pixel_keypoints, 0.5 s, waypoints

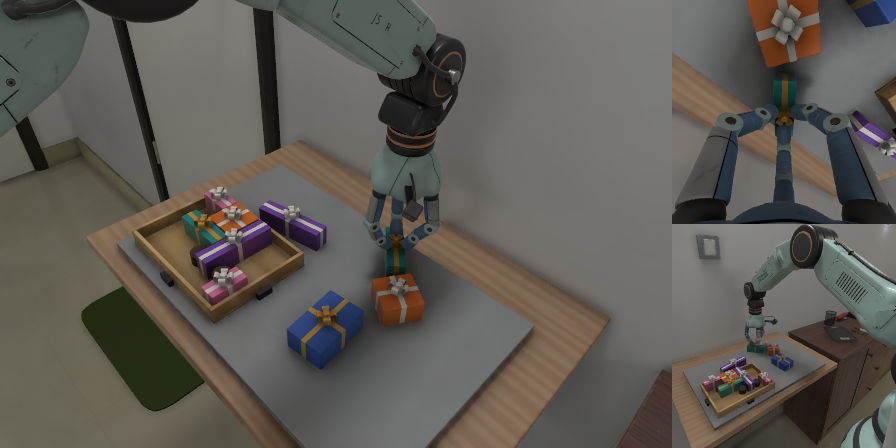R 88 17 697, -2 77 64, -85 -35 40, 19, tips 0 -17 147, 15 9 148, -16 9 148. Base. Camera 528, 2 -77 -64

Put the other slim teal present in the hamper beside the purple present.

R569412501566520506553513496t500519490i478487485m523488485 B500500500
